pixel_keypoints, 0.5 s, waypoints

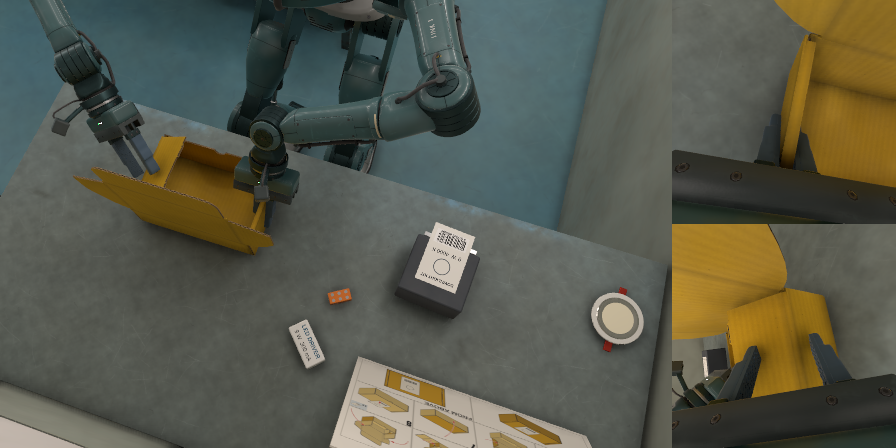R -358 -103 1072, 42 83 37, -69 2 72, 57. L -140 -10 1115, -15 73 67, -95 -29 10, 9. Base. Camera 1080, 0 -32 -95

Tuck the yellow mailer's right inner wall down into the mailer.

R292334481329425517300419494 L431419505422489503432494504 B500500500
